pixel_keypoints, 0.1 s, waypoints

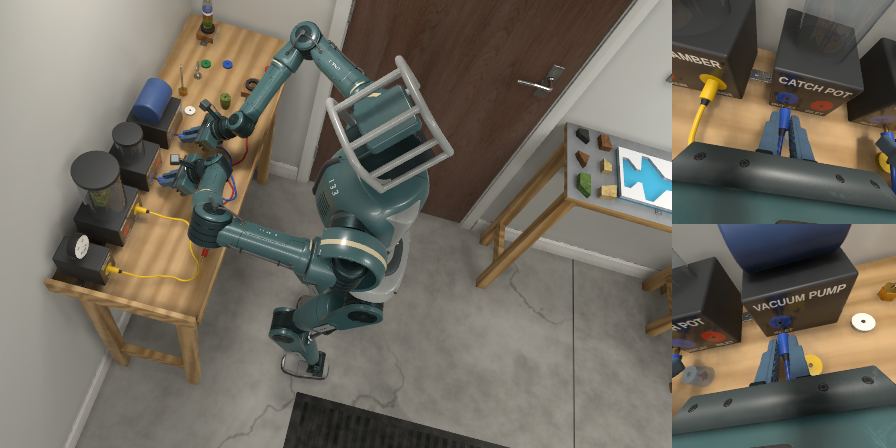R -449 -263 1690, -87 8 48, 20 -84 50, 14. L -483 -125 1601, -83 11 55, 22 -84 50, 14. Base. Camera 2318, 18 -48 -86

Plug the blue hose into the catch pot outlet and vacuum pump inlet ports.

R380359499349372502351364497 L358422500332429499329437503 B501500500
